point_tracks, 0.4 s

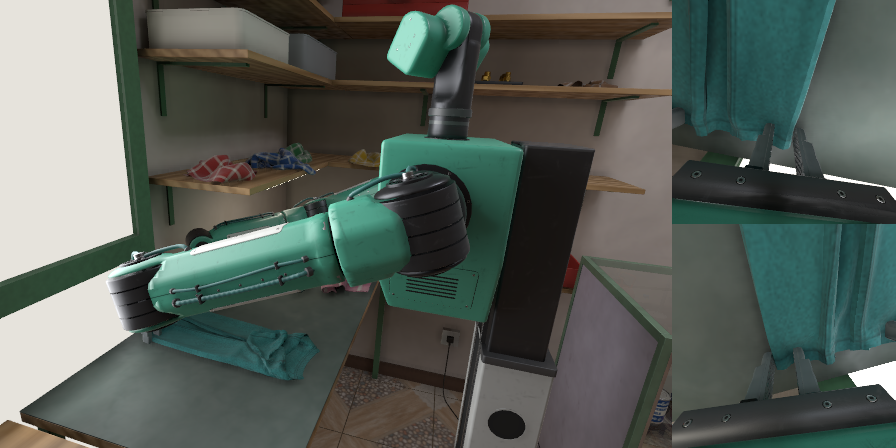R -437 250 1105, -24 94 23, -32 15 -93, 24. L -478 287 968, -18 89 41, -32 34 -88, 24. Base. Camera 1387, 5 -96 -28
0: (194.3, 270.3, 1.077)
1: (193.0, 304.5, 1.126)
2: (182.9, 309.8, 1.085)
10: (150.5, 296.1, 0.919)
11: (145.0, 338.6, 0.949)
12: (157.8, 328.4, 0.988)
base: (0.000, 0.000, 0.000)

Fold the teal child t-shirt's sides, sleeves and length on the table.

0: (193.5, 271.5, 1.076)
1: (191.2, 306.3, 1.120)
2: (183.3, 310.5, 1.088)
10: (151.1, 296.8, 0.922)
11: (147.3, 337.9, 0.957)
12: (157.0, 330.2, 0.986)
base: (0.000, 0.000, -0.001)
